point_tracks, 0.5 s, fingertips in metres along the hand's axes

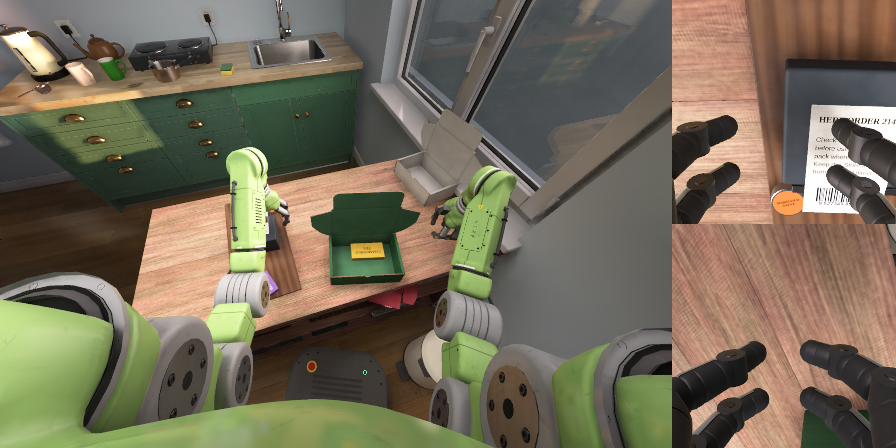R 346 14 747, -5 40 91, -11 91 -41, 22, tips 19 -19 147, 18 19 147, -18 19 147, -18 -19 147. L -218 -11 765, 0 53 85, -97 20 -12, 62, tips 18 39 147, 18 -39 146, -18 -39 147, -18 39 147. Base. Camera 1521, 0 -57 -82
0: (458.7, 211.1, 0.638)
1: (438.1, 221.7, 0.756)
2: (439.1, 233.1, 0.739)
3 thumb: (0.019, -0.019, 0.147)
4 index: (0.018, 0.019, 0.147)
5 middle: (-0.018, 0.019, 0.147)
6 ring: (-0.018, -0.019, 0.147)
10: (261.5, 197.9, 0.663)
11: (259.1, 222.2, 0.760)
12: (283.4, 217.5, 0.770)
13 thumb: (0.018, 0.039, 0.147)
14 index: (0.018, -0.039, 0.146)
15 middle: (-0.018, -0.039, 0.147)
16 ring: (-0.018, 0.039, 0.147)
base: (0.000, 0.000, 0.000)

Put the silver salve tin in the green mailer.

0: (458.7, 211.1, 0.637)
1: (438.1, 221.7, 0.756)
2: (439.2, 233.2, 0.739)
10: (257.9, 171.6, 0.732)
11: (255.8, 198.4, 0.824)
12: (278.2, 193.7, 0.837)
13 thumb: (0.018, 0.039, 0.146)
14 index: (0.018, -0.039, 0.147)
